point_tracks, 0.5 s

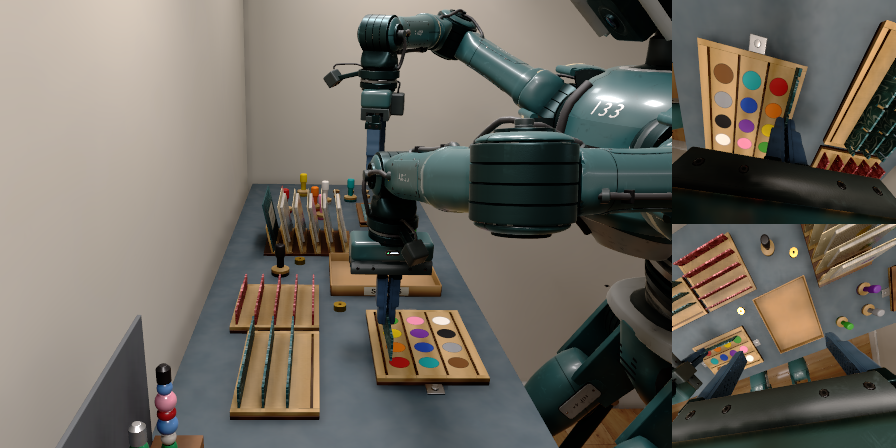R 71 -118 1067, -2 95 33, 16 -32 93, 110. L 72 130 868, -3 93 36, -100 -2 -4, 2. Base. Camera 466, 2 -95 -32
0: (377.5, 87.3, 1.028)
1: (371.2, 164.8, 1.007)
2: (378.1, 148.9, 1.128)
10: (390.4, 235.9, 0.825)
11: (377.5, 313.1, 0.867)
12: (392.8, 313.2, 0.868)
base: (0.000, 0.000, 0.000)

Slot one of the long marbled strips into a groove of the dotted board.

0: (377.4, 86.8, 1.028)
1: (371.1, 164.3, 1.006)
2: (378.1, 148.4, 1.128)
10: (391.2, 246.4, 0.830)
11: (379.3, 322.4, 0.873)
12: (393.0, 322.5, 0.874)
